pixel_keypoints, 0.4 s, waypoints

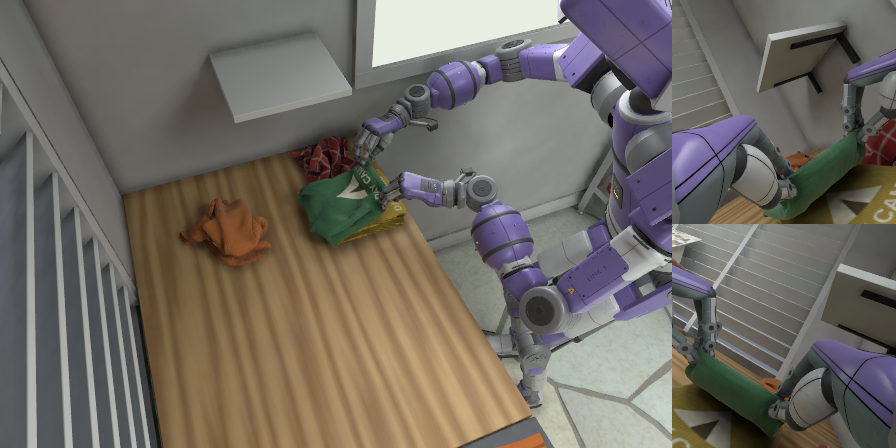R 73 -164 1303, -47 85 24, -59 -11 -80, 0, tips 20 38 124, 21 56 127, 3 52 126, -12 47 122. L 122 -66 1223, -68 31 67, 72 44 53, 1, tips 15 -36 124, 21 -53 126, 4 -52 128, -13 -47 122. Base. Camera 1823, 0 -62 -78

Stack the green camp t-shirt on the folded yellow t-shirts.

R557348516537410517534409522t502544473i497468483m503485491r500501500 L594435519560465519556462523t506455473i497529485m502518489r500500500
